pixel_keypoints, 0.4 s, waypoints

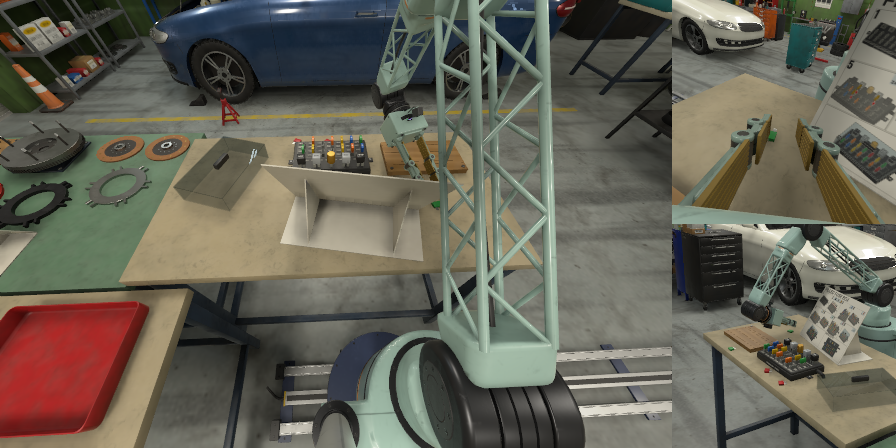R 297 -135 719, 37 92 -13, -91 32 -26, 42. Camera 583, 0 -58 -82

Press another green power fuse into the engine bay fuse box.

R588400528607446514591452523
